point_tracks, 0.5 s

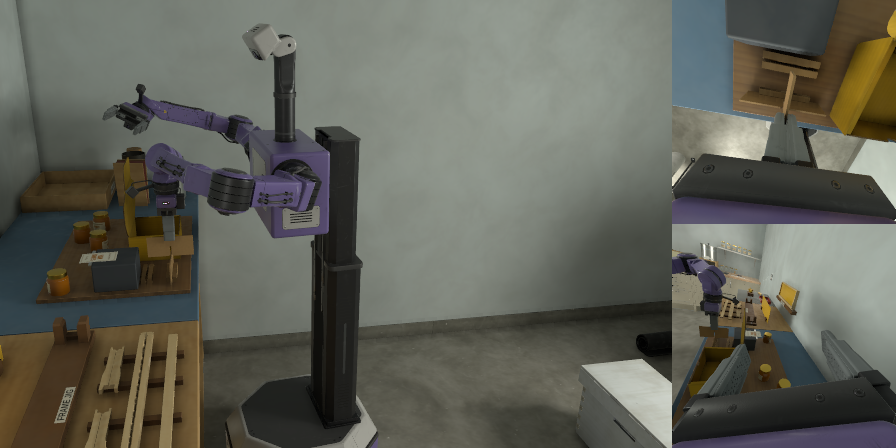R -690 -325 2003, -11 40 -91, -90 -44 -9, 94. L -452 31 1690, -3 94 34, -21 -34 92, 3. Base. Camera 741, 2 -94 -34
0: (135.3, 112.9, 2.112)
1: (136.8, 129.8, 2.008)
2: (104.0, 113.8, 1.998)
10: (165.5, 192.1, 1.649)
11: (168.5, 233.0, 1.700)
12: (168.2, 236.0, 1.679)
base: (0.000, 0.000, 0.000)

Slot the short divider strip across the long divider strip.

0: (135.3, 112.9, 2.112)
1: (136.8, 129.8, 2.008)
2: (104.0, 113.9, 1.998)
10: (166.5, 206.8, 1.663)
11: (169.5, 246.7, 1.716)
12: (169.2, 250.3, 1.692)
